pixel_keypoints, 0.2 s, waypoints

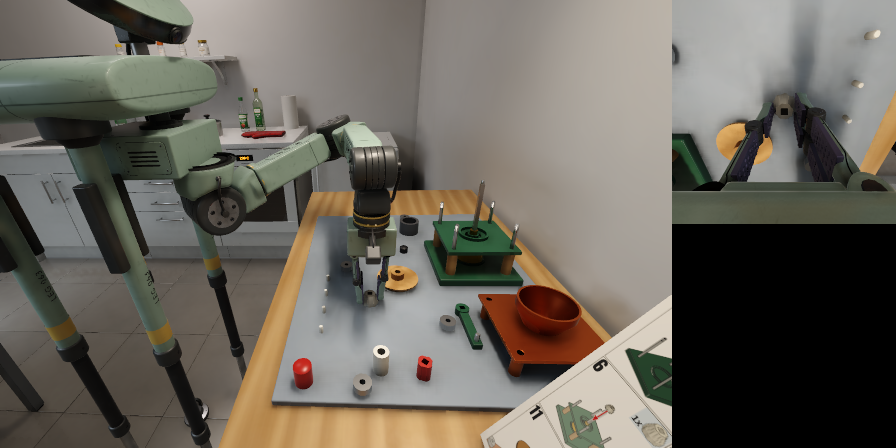R 67 129 600, 4 89 45, -100 1 7, 26. Base. Camera 429, -4 -89 -45

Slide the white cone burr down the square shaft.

R534517500543597501523596499 B500500500
